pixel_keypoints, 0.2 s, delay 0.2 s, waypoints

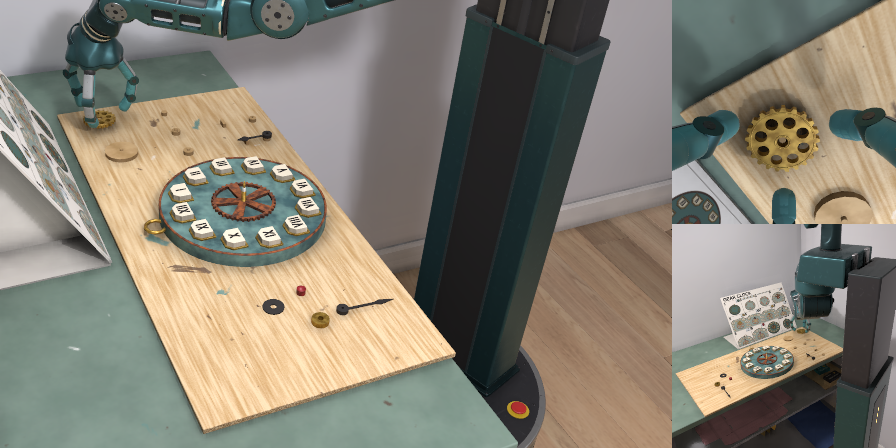R -428 -211 1636, -8 80 60, 85 37 -38, 71, tips 0 -44 152, 38 22 153, -38 22 152. Base. Camera 889, 9 -80 -60

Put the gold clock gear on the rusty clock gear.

R260238502247316501282339502t500502500i498499500m502499500 B500500500
